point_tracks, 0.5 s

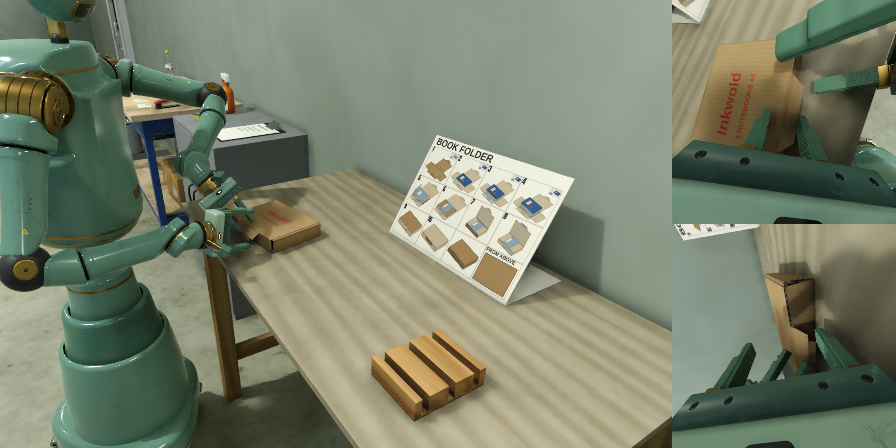R -234 12 1209, 63 -9 77, -15 96 24, 84. L -255 -2 1274, 64 75 18, -68 66 -33, 36. Base. Camera 592, -1 -90 -43
0: (207.8, 232.7, 1.117)
1: (248.2, 208.6, 1.197)
2: (244.2, 246.4, 1.222)
10: (213.5, 189.3, 1.252)
11: (235.6, 228.9, 1.264)
12: (250.7, 215.6, 1.283)
base: (0.000, 0.000, 0.000)

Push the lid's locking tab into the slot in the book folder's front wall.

0: (208.6, 227.9, 1.151)
1: (247.8, 204.7, 1.232)
2: (243.9, 241.6, 1.256)
10: (214.4, 190.5, 1.254)
11: (236.1, 230.2, 1.266)
12: (250.9, 217.5, 1.284)
